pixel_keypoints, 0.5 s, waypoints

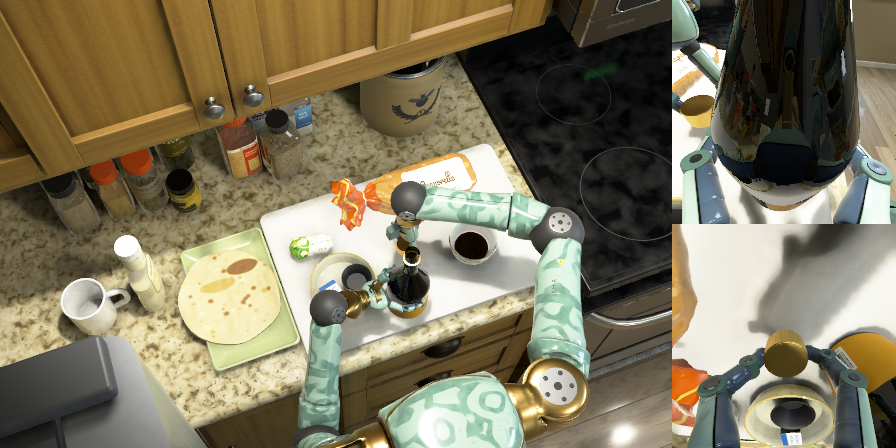R 130 39 1567, 2 46 89, 50 76 -41, 23, tips 0 -16 95, 0 18 96. L 134 114 1508, 85 -19 50, 43 80 -42, 69, tips 0 40 96, 0 -40 97. Camera 1477, -2 -46 -89

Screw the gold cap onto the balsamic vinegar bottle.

R574432421565475425575491429t500529482i500460469 L517614502580616504561567500t500462493i500554479
